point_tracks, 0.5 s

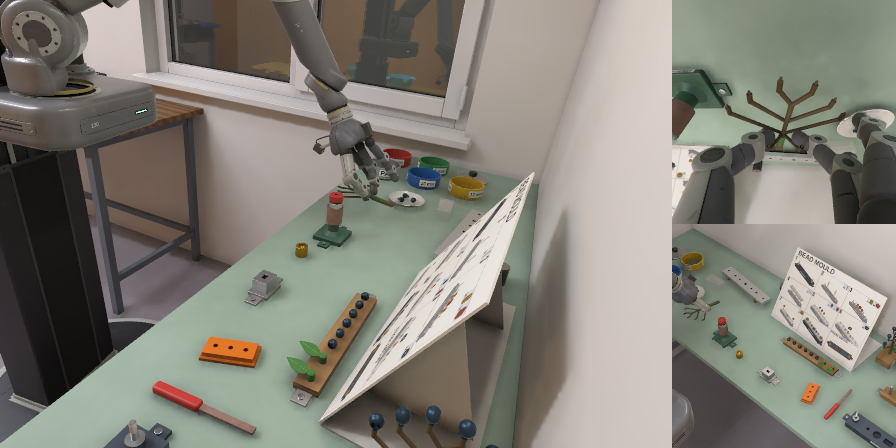R 81 -87 1088, 38 91 18, 49 -36 79, 21, tips 0 -24 175, 30 97 175, 0 21 177, -30 95 176. Camera 494, 9 -88 -46
0: (349.6, 142.3, 1.067)
1: (363.9, 190.4, 1.072)
2: (371.1, 185.4, 1.104)
3: (0.000, -0.024, 0.175)
4: (0.030, 0.097, 0.175)
5: (0.000, 0.021, 0.177)
6: (-0.030, 0.095, 0.176)

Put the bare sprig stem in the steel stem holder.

0: (352.0, 123.1, 1.046)
1: (367.8, 171.5, 1.056)
2: (372.5, 168.6, 1.077)
3: (0.000, -0.015, 0.172)
4: (0.030, 0.094, 0.177)
5: (0.000, 0.005, 0.172)
